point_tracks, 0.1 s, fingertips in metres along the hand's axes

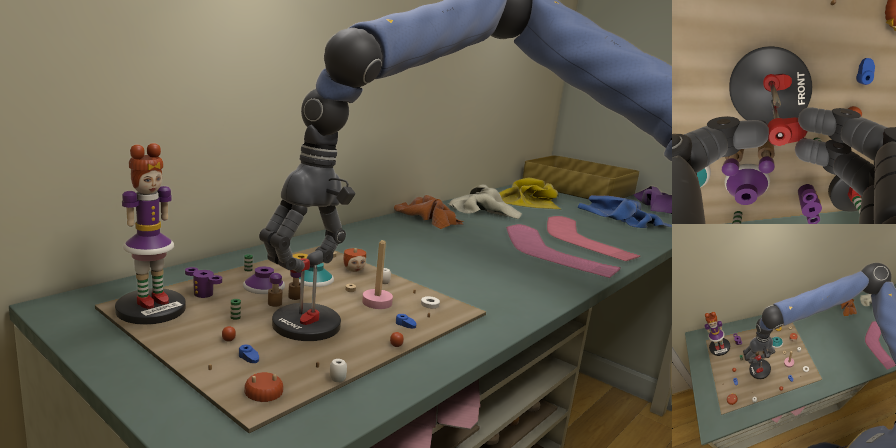R -59 72 1016, -16 96 21, -72 4 -69, 23, tips 0 -24 158, 15 22 160, -15 21 160. Camera 488, 6 -95 -30
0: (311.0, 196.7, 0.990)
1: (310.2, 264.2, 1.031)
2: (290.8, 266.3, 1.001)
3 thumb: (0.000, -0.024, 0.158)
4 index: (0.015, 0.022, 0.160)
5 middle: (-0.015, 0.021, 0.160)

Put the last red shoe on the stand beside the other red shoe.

0: (309.6, 215.8, 1.000)
1: (305.6, 282.3, 1.036)
2: (292.9, 284.0, 1.016)
3 thumb: (0.000, -0.022, 0.158)
4 index: (0.015, 0.020, 0.159)
5 middle: (-0.015, 0.018, 0.159)
